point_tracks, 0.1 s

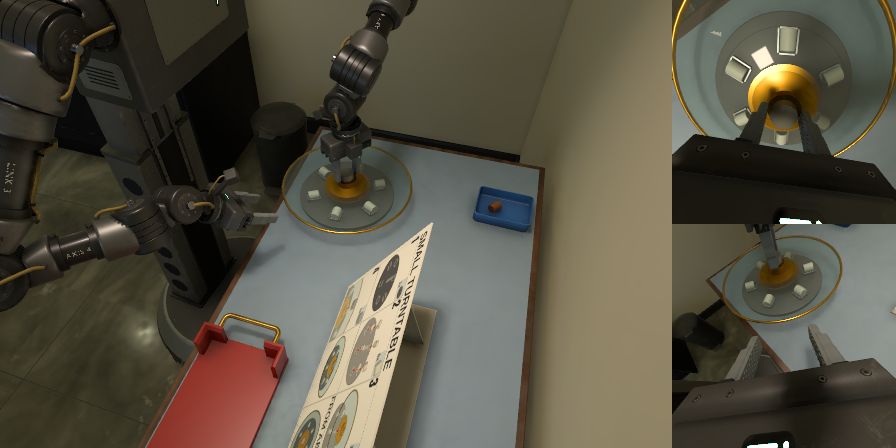R -161 -35 1067, 65 1 76, 61 58 -54, 66. L 26 -126 1179, 3 66 75, 85 -41 33, 43. Base. Camera 1665, -3 -66 -75
0: (216.2, 205.2, 0.976)
1: (251.7, 196.5, 1.090)
2: (272.3, 218.5, 1.044)
10: (344.8, 131.8, 1.089)
11: (356.4, 166.4, 1.190)
12: (334.5, 176.2, 1.169)
base: (0.000, 0.000, 0.000)

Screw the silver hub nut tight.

0: (216.2, 205.2, 0.976)
1: (251.7, 196.6, 1.090)
2: (272.3, 218.5, 1.044)
10: (345.0, 131.9, 1.089)
11: (353.1, 167.9, 1.186)
12: (338.0, 174.6, 1.172)
